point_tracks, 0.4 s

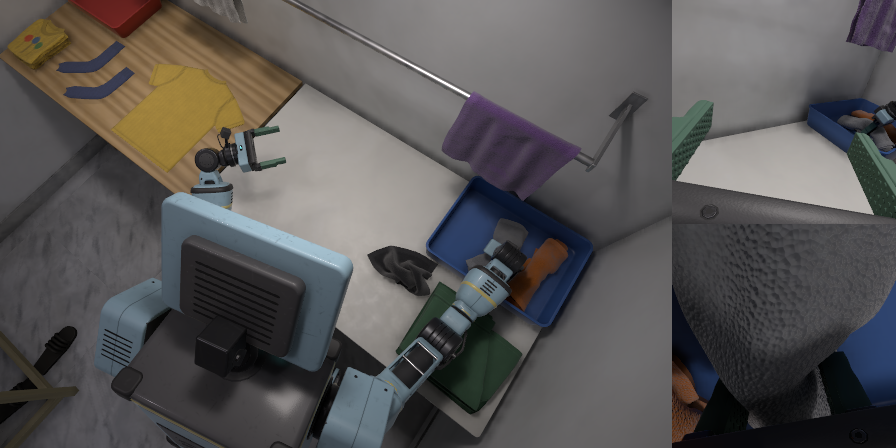R 541 95 1262, 29 0 96, -80 -55 24, 43. L -170 -235 1134, 97 -22 4, 22 91 -36, 101. Base. Camera 1267, -5 -35 -94
0: (503.6, 254.6, 1.147)
1: (507.5, 257.2, 1.255)
2: (490.3, 246.3, 1.270)
10: (237.7, 152.4, 1.129)
11: (281.1, 161.1, 1.112)
12: (274.2, 127.2, 1.156)
base: (0.000, 0.000, 0.000)

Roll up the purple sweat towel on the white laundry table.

0: (503.7, 254.5, 1.146)
1: (511.6, 259.7, 1.249)
2: (486.6, 243.7, 1.272)
10: (237.7, 152.4, 1.129)
11: (281.0, 161.1, 1.113)
12: (274.2, 127.2, 1.156)
